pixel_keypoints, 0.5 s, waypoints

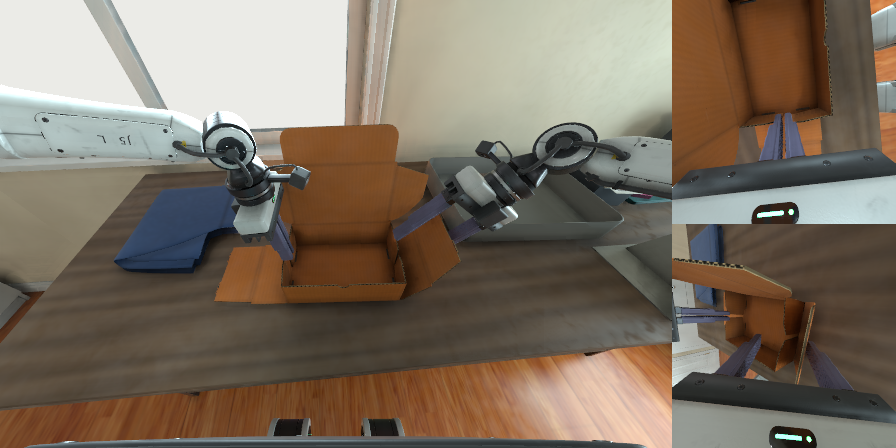R 165 36 468, -61 55 58, 80 41 45, 84. L -108 61 490, 14 67 73, 1 74 -68, 6. Base. Head 0 47. Camera 1277, 0 -68 -73

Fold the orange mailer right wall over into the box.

R593460458532510501570530470 L431488516449553507451535516 B500500500 E499499
